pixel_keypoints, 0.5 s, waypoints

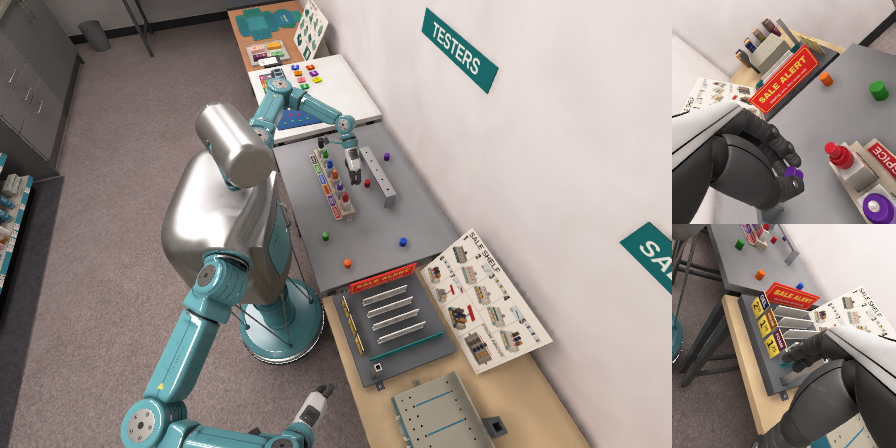R -55 478 797, 2 56 83, 54 -70 47, 96, tips 15 -12 123, 24 105 124, 4 106 125. L 71 -180 1277, 6 61 79, -35 -73 59, 7, tips 15 -36 124, 24 -58 125, 7 -59 125. Base. Camera 1114, -2 -56 -83

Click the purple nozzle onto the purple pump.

R473772500464811500490745500t500500500i499500500m500500500 L502398531503429526503433531t500494498i499503499m500504498 B500500500
